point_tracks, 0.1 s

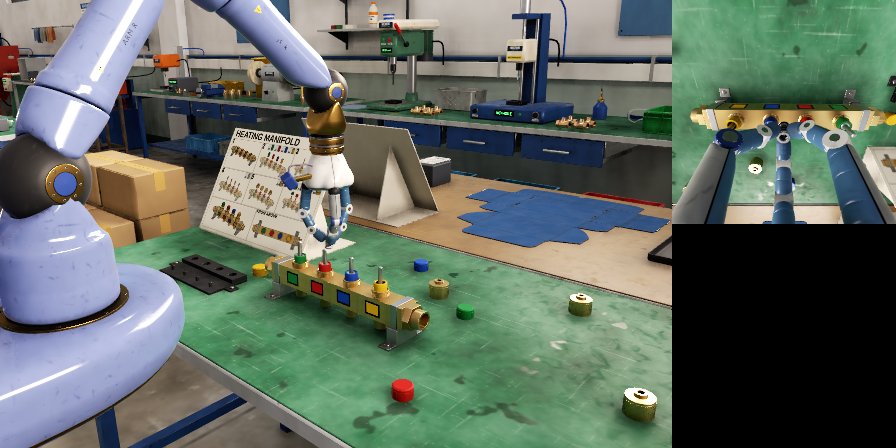R -13 19 1069, 2 95 30, -28 -28 92, 10, tips 0 -13 146, 11 6 145, -11 6 146. Base. Camera 506, -3 -95 -30
0: (326.4, 167.8, 1.033)
1: (330.2, 236.3, 1.055)
2: (325.8, 231.3, 1.083)
3: (0.000, -0.013, 0.146)
4: (0.011, 0.006, 0.145)
5: (-0.011, 0.006, 0.146)
base: (0.000, 0.000, 0.000)

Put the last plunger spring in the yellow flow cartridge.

0: (353.2, 163.8, 1.008)
1: (356.0, 233.2, 1.035)
2: (352.5, 229.9, 1.053)
3: (0.000, -0.004, 0.141)
4: (0.001, -0.001, 0.139)
5: (0.001, 0.000, 0.139)
